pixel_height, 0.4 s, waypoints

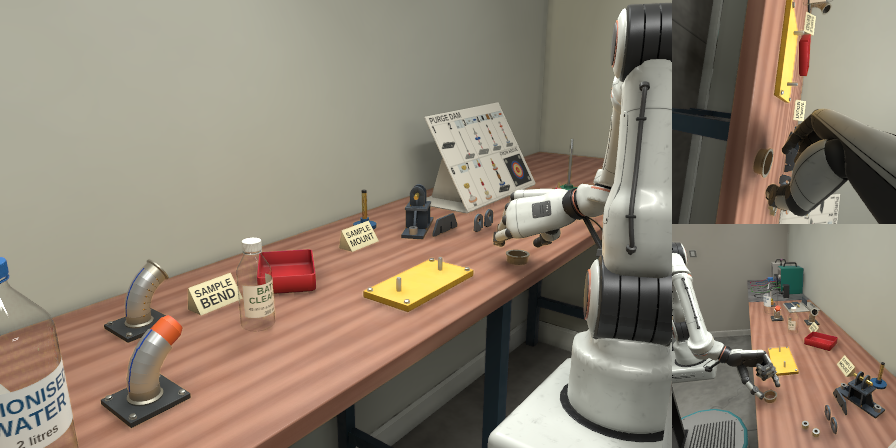R 415 475 1352, 7 60 80, -100 -1 9, 40, tips 21 24 176, 21 109 178, 9 62 105, -14 57 94, -30 55 85. Base. Camera 525, -1 29 96, 100 4 0

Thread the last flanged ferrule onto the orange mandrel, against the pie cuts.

R517255015500500499499t500500500i500500500m500500500r500500500l500500500 B500500500
